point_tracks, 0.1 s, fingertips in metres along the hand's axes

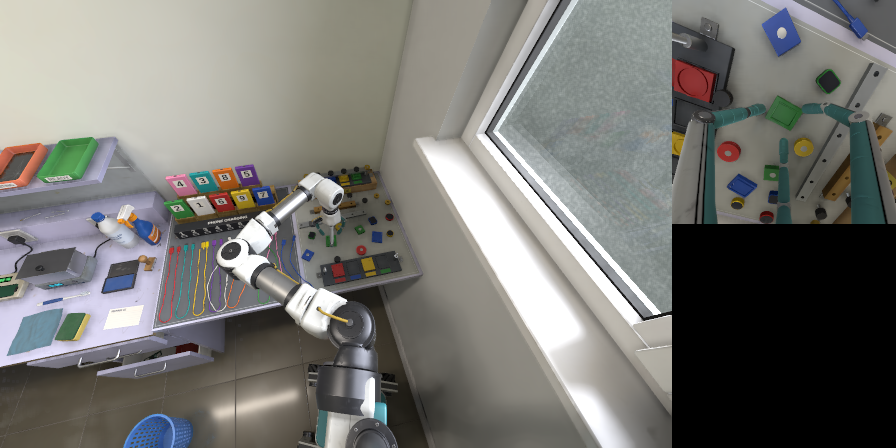R -22 56 1111, 0 55 83, -7 -83 55, 63, tips 0 -38 200, 33 19 199, -33 19 200. Base. Head -84 56. Camera 996, 0 -55 -83
0: (329.6, 220.5, 1.011)
1: (330.6, 244.4, 1.088)
2: (329.5, 227.9, 1.134)
3 thumb: (0.000, -0.038, 0.200)
4 index: (0.033, 0.019, 0.199)
5 middle: (-0.033, 0.019, 0.200)
base: (0.000, 0.000, 0.000)
head: (-1.463, 0.978)

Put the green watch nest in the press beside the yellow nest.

0: (329.7, 222.5, 1.023)
1: (330.7, 245.9, 1.100)
2: (329.6, 229.6, 1.146)
3 thumb: (0.000, -0.039, 0.200)
4 index: (0.034, 0.019, 0.199)
head: (-1.461, 0.978)
